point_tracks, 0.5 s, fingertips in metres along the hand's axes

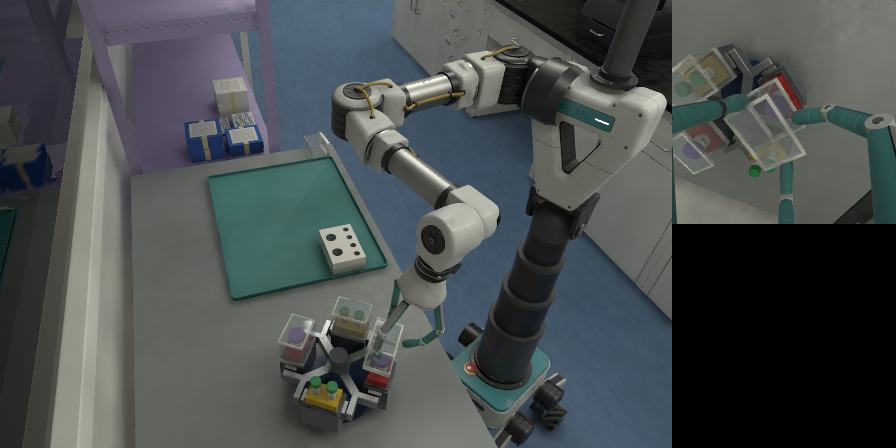R 118 224 992, -19 72 66, 18 69 -70, 62, tips 0 -47 199, 14 8 195, -42 28 200. Base. Camera 1054, 1 -75 -66
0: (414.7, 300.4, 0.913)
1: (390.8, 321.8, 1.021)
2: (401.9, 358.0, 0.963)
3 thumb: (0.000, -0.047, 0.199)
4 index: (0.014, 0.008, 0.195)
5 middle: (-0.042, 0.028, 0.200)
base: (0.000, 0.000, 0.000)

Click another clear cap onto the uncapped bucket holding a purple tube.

0: (419.4, 315.5, 0.952)
1: (393.5, 338.7, 1.051)
2: (402.2, 367.4, 1.004)
3 thumb: (0.000, -0.023, 0.195)
4 index: (0.013, 0.007, 0.194)
5 middle: (-0.019, -0.003, 0.193)
